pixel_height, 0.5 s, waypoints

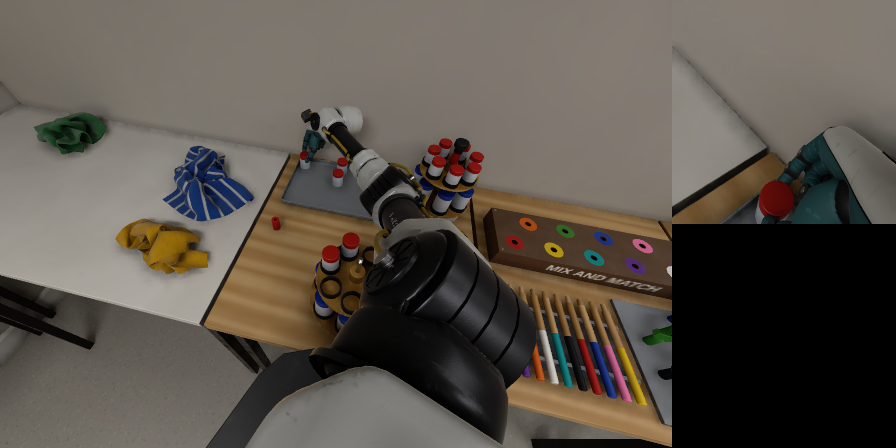R -73 576 741, -39 91 -11, -28 0 96, 17, tips 15 24 124, 15 67 125, 7 43 72, -10 40 64, -21 39 58. Base. Head -58 50. Camera 629, 4 79 62, 100 -5 0

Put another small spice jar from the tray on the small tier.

R303150085499468500485t501511498i502489497m500500495r500500495l500501496 B500500500
